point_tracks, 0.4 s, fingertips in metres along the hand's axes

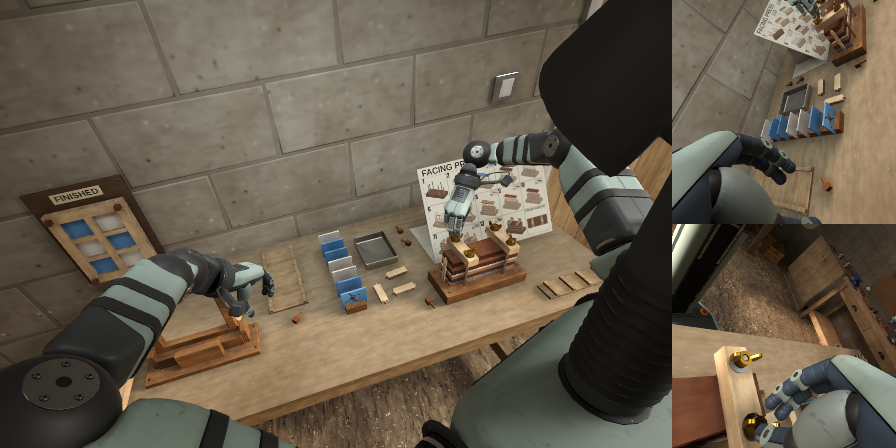R 325 16 895, 10 79 61, -63 52 -57, 12, tips 13 27 104, 20 51 106, 6 52 106, -8 34 55. L -152 153 664, 11 78 61, -44 59 -68, 41, tips 13 -12 105, 20 -66 105, 5 -66 105, -8 -34 55. Base. Camera 779, -12 -79 -61
0: (462.6, 191.1, 0.822)
1: (459.5, 226.0, 0.904)
2: (454.3, 232.4, 0.886)
3 thumb: (0.013, 0.027, 0.104)
4 index: (0.020, 0.051, 0.106)
5 middle: (0.006, 0.052, 0.106)
6 ring: (-0.008, 0.034, 0.055)
10: (240.7, 256.6, 0.591)
11: (248.5, 312.3, 0.643)
12: (266.9, 289.2, 0.685)
13 thumb: (0.013, -0.012, 0.105)
14 index: (0.020, -0.066, 0.105)
15 middle: (0.005, -0.066, 0.105)
16 ring: (-0.008, -0.034, 0.055)
base: (0.000, 0.000, 0.000)

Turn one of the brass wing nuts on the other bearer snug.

0: (461.7, 196.7, 0.830)
1: (461.5, 232.3, 0.906)
2: (450.8, 235.6, 0.900)
4 index: (0.020, 0.052, 0.105)
5 middle: (0.005, 0.051, 0.105)
10: (240.9, 256.4, 0.591)
11: (248.7, 312.2, 0.644)
12: (267.1, 289.0, 0.685)
14 index: (0.020, -0.067, 0.105)
15 middle: (0.005, -0.067, 0.105)
